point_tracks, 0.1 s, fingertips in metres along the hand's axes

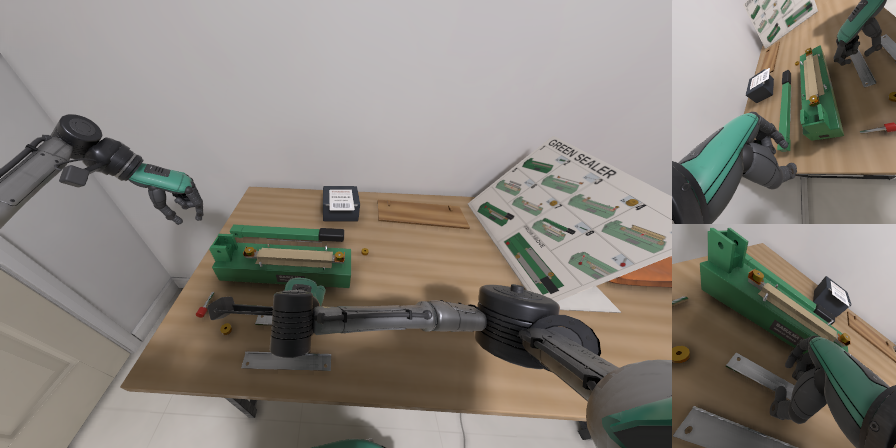R -89 196 484, -13 75 65, 5 -65 76, 18, tips 17 23 106, 17 70 108, 6 44 74, -10 40 66, -21 39 59. L -353 -15 535, -3 76 65, -93 22 -29, 14, tips 15 -26 124, 15 -67 126, 6 -44 75, -10 -40 66, -21 -39 60. Base. Head -10 33. Camera 490, 2 -75 -66
0: (294.5, 281.7, 0.406)
1: (291.9, 322.4, 0.470)
2: (295.4, 305.3, 0.499)
3 thumb: (0.017, 0.023, 0.106)
4 index: (0.017, 0.070, 0.108)
5 middle: (0.006, 0.044, 0.074)
6 ring: (-0.010, 0.040, 0.066)
7 little: (-0.021, 0.039, 0.059)
10: (163.3, 170.8, 0.456)
11: (178.9, 218.0, 0.530)
12: (195.1, 215.0, 0.540)
13 thumb: (0.015, -0.026, 0.124)
14 index: (0.015, -0.067, 0.126)
15 middle: (0.006, -0.044, 0.075)
16 ring: (-0.010, -0.040, 0.066)
17 little: (-0.021, -0.039, 0.060)
base: (0.000, 0.000, 0.000)
head: (-0.174, 0.577)

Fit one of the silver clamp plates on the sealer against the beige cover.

0: (295.4, 286.5, 0.412)
1: (292.8, 326.1, 0.476)
2: (296.1, 308.9, 0.505)
3 thumb: (0.017, 0.024, 0.106)
4 index: (0.016, 0.070, 0.108)
5 middle: (0.007, 0.044, 0.074)
7 little: (-0.021, 0.039, 0.060)
10: (163.4, 170.8, 0.457)
11: (178.9, 218.1, 0.530)
12: (195.2, 215.0, 0.540)
14 index: (0.015, -0.068, 0.126)
15 middle: (0.006, -0.044, 0.074)
16 ring: (-0.010, -0.040, 0.067)
